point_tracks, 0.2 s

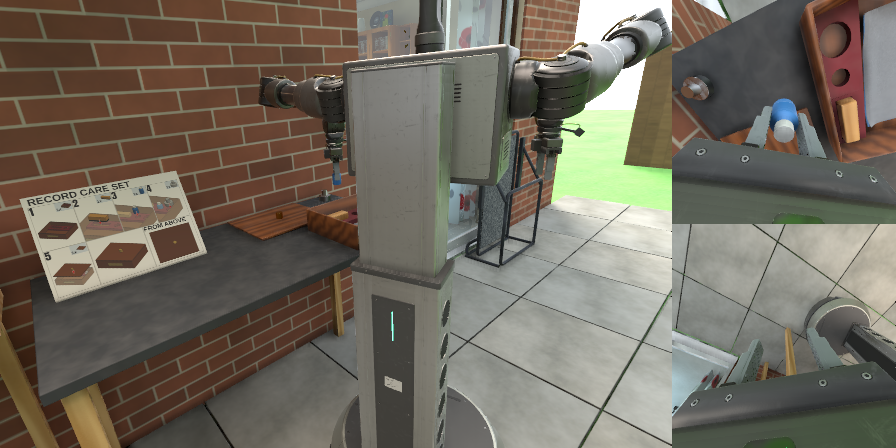R 691 -168 1210, 7 94 35, -13 35 -93, 62. L 3 -197 1492, 6 93 35, 11 35 -93, 34. Base. Camera 491, -7 -94 -35
0: (547.3, 135.7, 1.168)
1: (537.6, 169.7, 1.248)
2: (547.6, 175.2, 1.172)
10: (333.9, 145.6, 1.450)
11: (336.4, 176.6, 1.467)
12: (334.9, 173.7, 1.517)
base: (0.000, 0.000, 0.000)

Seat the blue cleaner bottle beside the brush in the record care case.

0: (547.5, 135.7, 1.168)
1: (537.8, 169.8, 1.248)
2: (547.8, 175.3, 1.172)
10: (341.3, 146.7, 1.406)
11: (343.6, 178.3, 1.428)
12: (342.2, 175.8, 1.469)
base: (0.000, 0.000, 0.001)
